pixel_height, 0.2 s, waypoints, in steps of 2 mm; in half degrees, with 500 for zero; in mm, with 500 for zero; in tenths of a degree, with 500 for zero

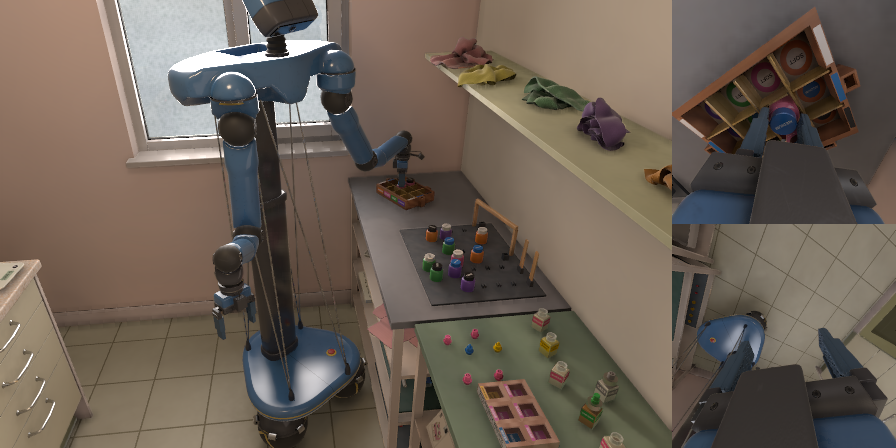R -306 955 1078, 0 100 -7, -70 -5 -71, 94. L 300 1018 2163, 1 100 0, 15 0 99, 42. Base. Camera 1947, -1 50 87, 100 2 0

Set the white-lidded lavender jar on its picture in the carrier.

R236325496 L401178472500500500512 B500500500
